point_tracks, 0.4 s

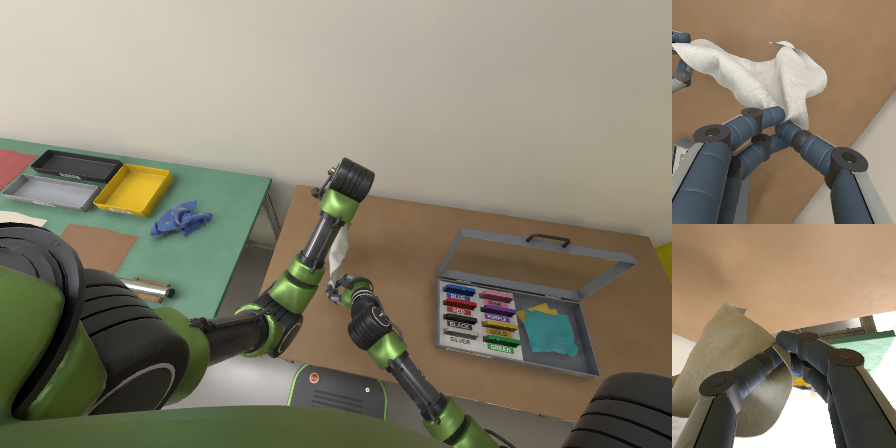R -4 191 821, -51 8 86, -51 77 -38, 0, tips 0 -5 147, 12 2 146, -12 6 148. L 22 -30 786, 0 53 85, -13 -84 52, 0, tips 0 1 144, 12 -8 146, -12 0 145. Base. Camera 1825, 0 -53 -85
0: (356.7, 291.9, 0.718)
1: (335.3, 283.7, 0.824)
2: (331.9, 289.5, 0.817)
3: (0.000, -0.005, 0.147)
4: (0.012, 0.002, 0.146)
5: (-0.012, 0.006, 0.148)
10: (343.9, 185.5, 0.684)
11: (342.2, 209.5, 0.791)
12: (343.2, 215.3, 0.781)
13: (0.000, 0.001, 0.144)
14: (0.012, -0.008, 0.146)
15: (-0.012, 0.000, 0.145)
base: (0.000, 0.000, 0.000)

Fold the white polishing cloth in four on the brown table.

0: (360.3, 291.1, 0.680)
1: (339.1, 287.1, 0.788)
2: (336.1, 293.4, 0.780)
3: (0.000, 0.027, 0.125)
4: (0.012, -0.020, 0.133)
5: (-0.012, -0.021, 0.133)
10: (351.2, 185.6, 0.688)
11: (348.7, 209.4, 0.795)
12: (349.2, 215.2, 0.785)
13: (0.000, -0.023, 0.126)
14: (0.012, 0.015, 0.134)
15: (-0.012, 0.018, 0.133)
